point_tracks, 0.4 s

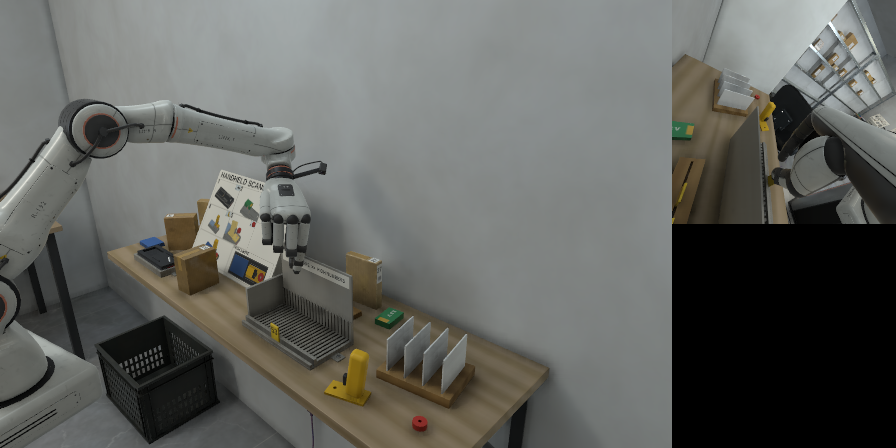R -93 89 1105, -2 98 20, 26 20 -95, 3, tips 21 49 176, 22 84 178, 9 62 105, -14 57 94, -30 55 84. Base. Camera 643, -3 -94 -35
0: (294.1, 210.0, 1.081)
1: (293.3, 260.4, 1.116)
2: (295.0, 263.2, 1.094)
3: (0.021, 0.049, 0.176)
4: (0.022, 0.084, 0.178)
5: (0.009, 0.062, 0.105)
6: (-0.014, 0.057, 0.094)
7: (-0.030, 0.055, 0.084)
base: (0.000, 0.000, 0.000)

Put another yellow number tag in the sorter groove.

0: (299.4, 196.5, 1.094)
1: (298.9, 247.5, 1.124)
2: (303.7, 249.3, 1.105)
5: (0.008, 0.062, 0.105)
